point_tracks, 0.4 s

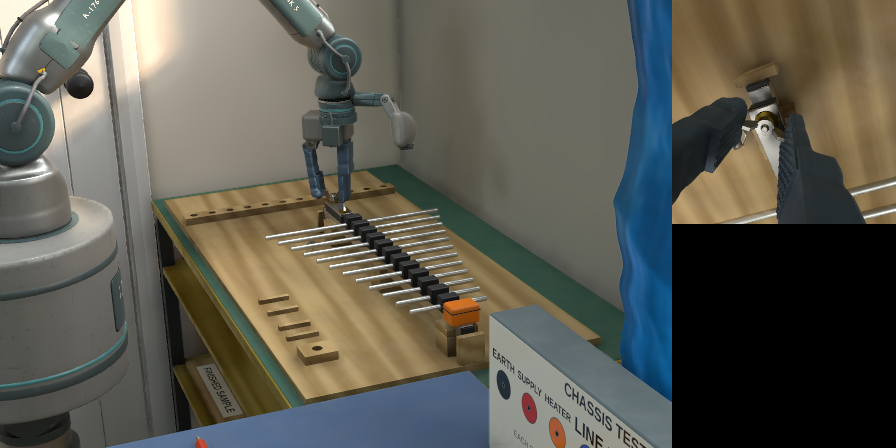R 8 -54 1998, 5 94 33, 96 5 -28, 30. Base. Camera 707, -5 -94 -33
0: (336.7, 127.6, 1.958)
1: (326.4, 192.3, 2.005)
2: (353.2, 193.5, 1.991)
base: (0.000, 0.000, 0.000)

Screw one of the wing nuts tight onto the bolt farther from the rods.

0: (333.7, 128.7, 1.953)
1: (330.0, 192.0, 2.007)
2: (344.4, 196.7, 1.976)
